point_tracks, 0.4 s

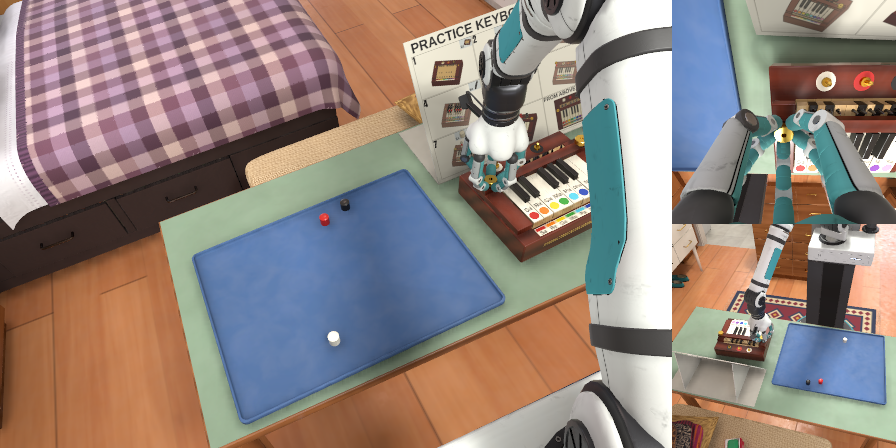R 293 -86 964, 13 63 77, 86 31 -40, 19, tips 0 -18 146, 17 -6 146, 10 14 147, -11 14 147, -17 -6 147. Base. Camera 826, -13 -63 -77
0: (497.0, 128.5, 0.873)
1: (479.7, 174.6, 0.972)
2: (500.2, 180.3, 0.957)
3: (0.000, -0.018, 0.146)
4: (0.017, -0.006, 0.146)
5: (0.010, 0.014, 0.147)
6: (-0.011, 0.014, 0.147)
7: (-0.017, -0.006, 0.147)
base: (0.000, 0.000, 0.000)

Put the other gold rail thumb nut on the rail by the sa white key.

0: (496.6, 129.3, 0.874)
1: (487.2, 173.7, 0.973)
2: (492.6, 182.5, 0.958)
3: (0.000, -0.007, 0.141)
4: (0.005, -0.002, 0.139)
5: (0.001, 0.000, 0.139)
6: (-0.002, 0.003, 0.140)
7: (-0.004, -0.002, 0.140)
